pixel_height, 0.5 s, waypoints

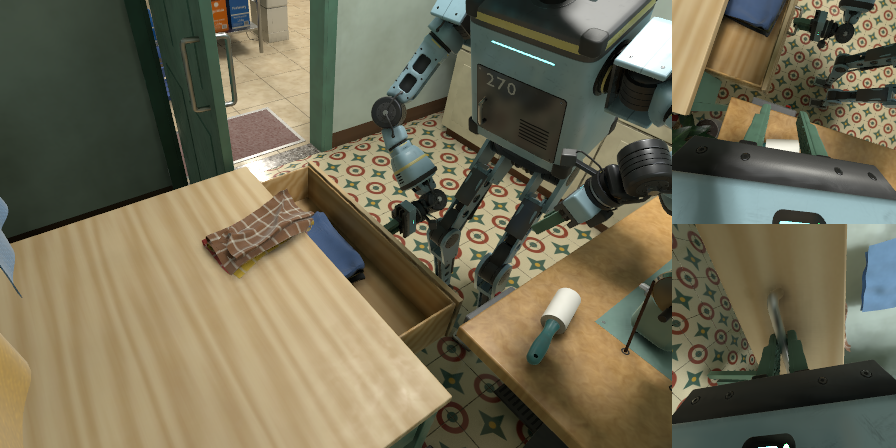R 174 913 951, -81 21 -55, -17 -98 -12, 12. L 437 564 638, -32 88 35, 75 1 66, 37. Base. Camera 974, 3 68 74, 100 -4 0

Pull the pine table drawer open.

R407222062499500500488 L545221411500500500500 B500500500
